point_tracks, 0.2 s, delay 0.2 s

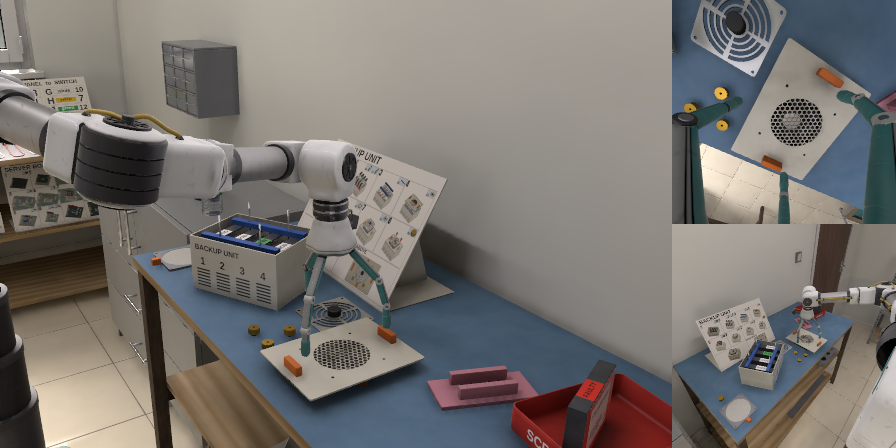R -6 180 1173, 1 95 32, 55 26 -80, 165, tips 0 -76 199, 81 47 197, -84 48 197. Base. Camera 1463, 1 -94 -35
0: (330.7, 261.7, 1.135)
1: (304.9, 306.3, 1.246)
2: (362.1, 346.4, 1.099)
3: (0.000, -0.076, 0.199)
4: (0.081, 0.047, 0.197)
5: (-0.084, 0.048, 0.197)
base: (0.000, 0.000, 0.000)

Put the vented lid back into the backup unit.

0: (332.0, 267.4, 1.135)
1: (304.7, 310.5, 1.250)
2: (365.4, 353.6, 1.095)
4: (0.093, 0.053, 0.194)
5: (-0.095, 0.055, 0.193)
